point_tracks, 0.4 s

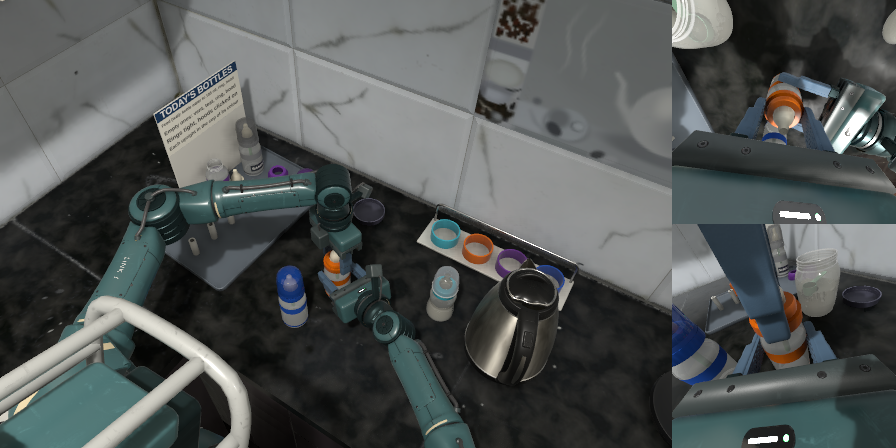R 1 98 1130, -50 -45 74, 85 -41 32, 54. L 1 70 1092, 3 64 76, 56 62 -55, 50. Base. Camera 998, -2 -64 -77
0: (366.5, 302.3, 1.041)
1: (320.1, 277.9, 1.118)
2: (350.1, 262.3, 1.142)
10: (333.7, 218.9, 1.000)
11: (345.6, 269.2, 1.073)
12: (325.9, 246.3, 1.111)
base: (0.000, 0.000, 0.000)

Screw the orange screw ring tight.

0: (366.5, 302.2, 1.042)
1: (321.7, 277.0, 1.119)
2: (348.6, 262.9, 1.141)
10: (333.8, 218.7, 1.000)
11: (342.3, 268.9, 1.073)
12: (329.1, 246.5, 1.110)
